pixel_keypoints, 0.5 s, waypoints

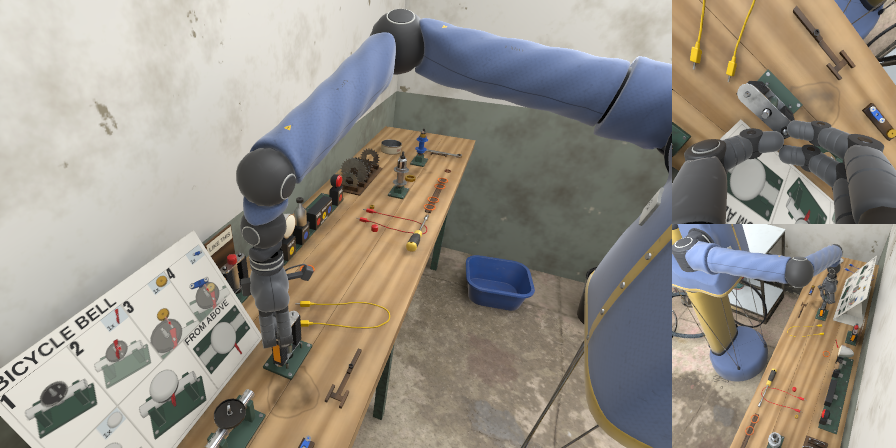R -127 225 807, -2 84 54, 30 52 -80, 0, tips 0 -12 159, 15 13 161, -15 5 157. Base. Camera 736, 2 -84 -54

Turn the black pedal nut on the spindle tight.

R433596501436656500438667500t500516489i500482489m500492496 B500500500
